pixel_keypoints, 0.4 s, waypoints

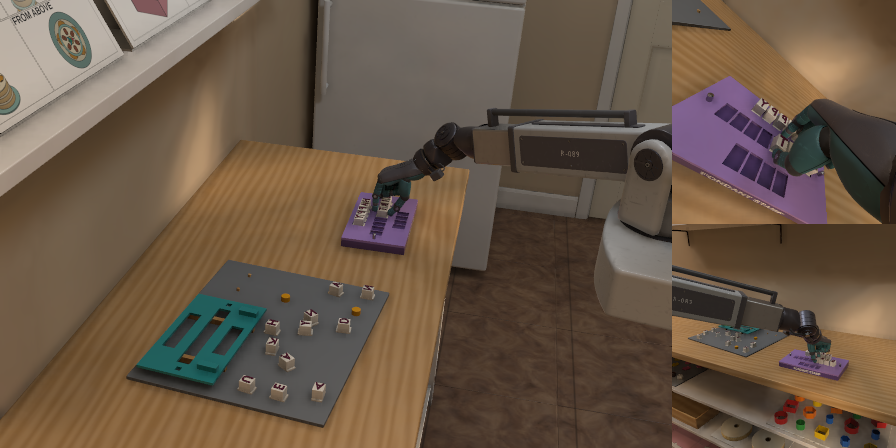R 121 -34 2071, -17 87 47, -96 -25 12, 0, tips 16 39 122, 16 76 123, 7 32 70, -7 28 65, -17 31 57. Base. Camera 1753, 5 -89 -46

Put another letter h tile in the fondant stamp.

R560409500557479500543474500t500489500i500503500m500502510r499501505l499500509
